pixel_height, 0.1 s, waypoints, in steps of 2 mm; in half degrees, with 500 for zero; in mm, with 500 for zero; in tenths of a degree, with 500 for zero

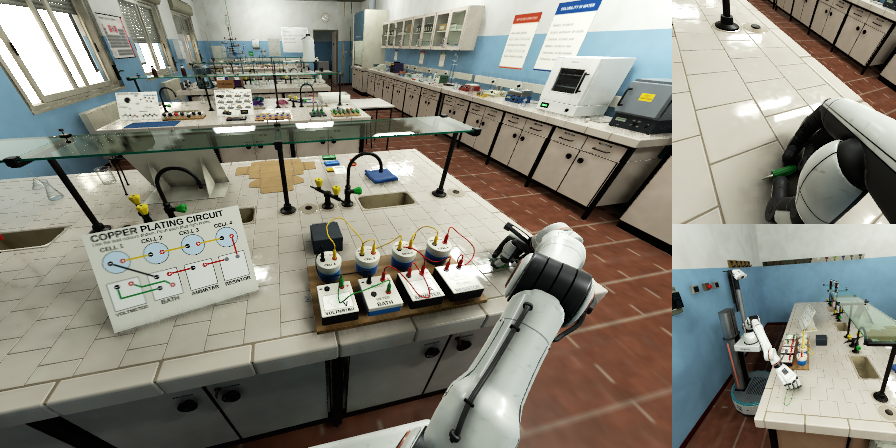R 624 700 718, -31 94 17, 59 5 81, 9, tips 24 45 155, 25 88 157, 9 62 105, -14 57 93, -31 55 85. Base. Camera 1599, 0 59 81, 100 0 0

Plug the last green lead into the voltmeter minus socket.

R492260450500499500494t500503500i501492500m500500500r500500500l500500500 B500500500
